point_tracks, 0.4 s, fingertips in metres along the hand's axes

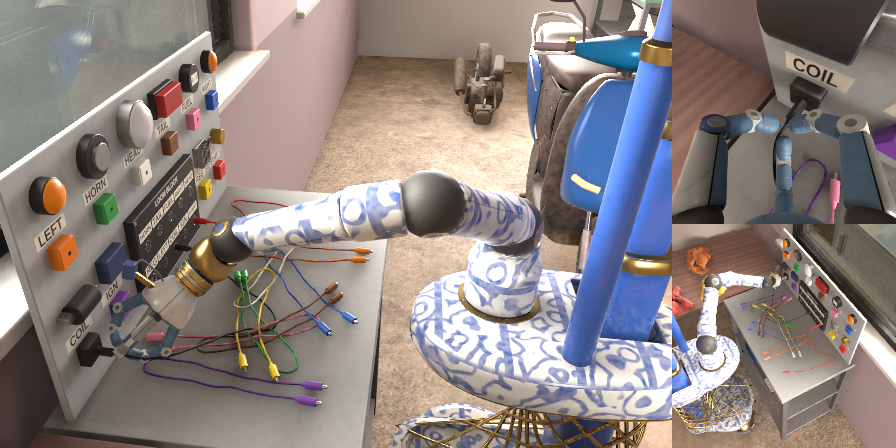R -343 202 927, -71 71 -5, -12 -5 99, 16, tips 0 -15 133, 13 7 133, -15 9 132. Base. Camera 742, 1 -86 -51
0: (173.1, 296.8, 0.933)
1: (115.5, 353.9, 0.909)
2: (121.1, 348.0, 0.944)
3 thumb: (0.000, -0.015, 0.133)
4 index: (0.013, 0.007, 0.133)
5 middle: (-0.015, 0.009, 0.132)
base: (0.000, 0.000, 0.000)

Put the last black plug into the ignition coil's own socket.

0: (201.6, 277.6, 0.932)
1: (150.2, 336.9, 0.921)
2: (152.6, 327.6, 0.955)
3 thumb: (0.000, -0.016, 0.133)
4 index: (0.013, 0.008, 0.133)
5 middle: (-0.015, 0.007, 0.133)
